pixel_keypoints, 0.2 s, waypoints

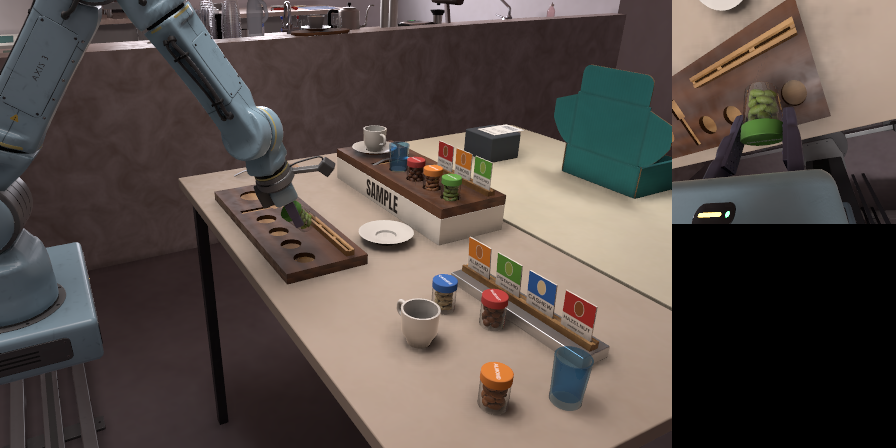R -73 -9 1066, 34 73 59, 28 52 -81, 40. Base. Camera 542, 0 -91 -42

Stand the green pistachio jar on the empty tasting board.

R438409516455476513465496520 B500500500
